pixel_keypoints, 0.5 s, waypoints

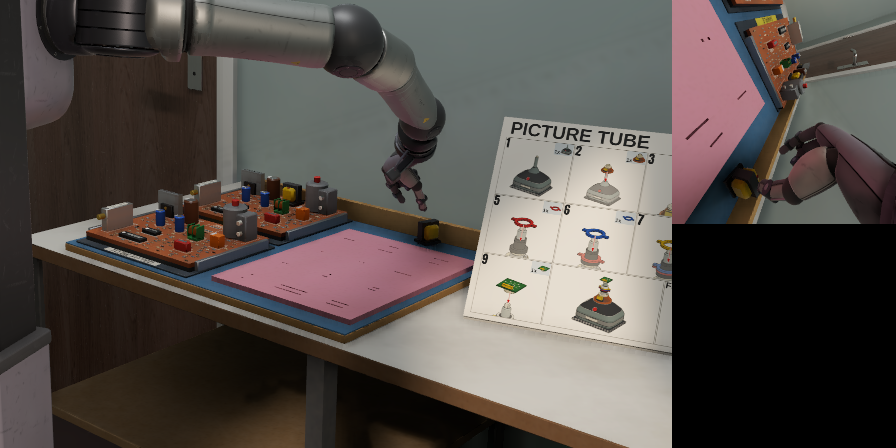R 124 -38 1762, 34 79 51, -58 -24 77, 26, tips 13 12 105, 13 66 105, 5 37 63, -9 34 55. Base. Camera 550, 3 -96 -28

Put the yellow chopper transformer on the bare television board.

R565393502601485501581474504t500500500i500501500m500500500r500500500 B500500500
